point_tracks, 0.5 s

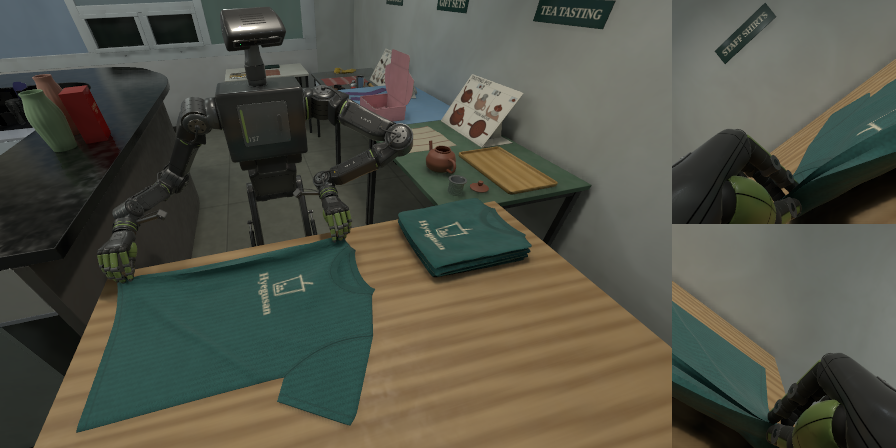R -587 149 849, 18 98 0, 18 -3 -98, 1, tips 15 36 125, 21 50 126, 4 53 127, -12 47 121, -28 49 109. L -1 42 959, 19 98 -1, -18 4 98, 2, tips 16 -38 124, 22 -56 127, 3 -54 127, -13 -48 122, -28 -49 109. Base. Camera 1488, -3 -78 -63
0: (119.9, 234.1, 0.849)
1: (129.2, 275.3, 0.859)
2: (125.6, 276.3, 0.839)
3: (0.015, 0.036, 0.125)
4: (0.021, 0.050, 0.126)
5: (0.004, 0.053, 0.127)
6: (-0.012, 0.047, 0.121)
7: (-0.028, 0.049, 0.109)
10: (327.6, 199.2, 0.960)
11: (334.1, 236.0, 0.970)
12: (335.3, 236.0, 0.948)
13: (0.016, -0.038, 0.124)
14: (0.022, -0.056, 0.127)
15: (0.003, -0.054, 0.127)
16: (-0.013, -0.048, 0.122)
17: (-0.028, -0.049, 0.109)
base: (0.000, 0.000, 0.000)

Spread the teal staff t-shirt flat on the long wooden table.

0: (126.9, 231.0, 0.892)
1: (135.7, 270.3, 0.902)
2: (132.5, 271.2, 0.882)
3: (0.020, 0.074, 0.107)
4: (0.019, 0.029, 0.116)
5: (0.005, 0.042, 0.121)
6: (-0.012, 0.047, 0.122)
7: (-0.027, 0.049, 0.109)
10: (325.2, 198.1, 1.003)
11: (331.5, 233.4, 1.011)
12: (332.5, 233.3, 0.991)
13: (0.019, -0.072, 0.107)
14: (0.019, -0.033, 0.116)
15: (0.005, -0.042, 0.120)
16: (-0.012, -0.048, 0.121)
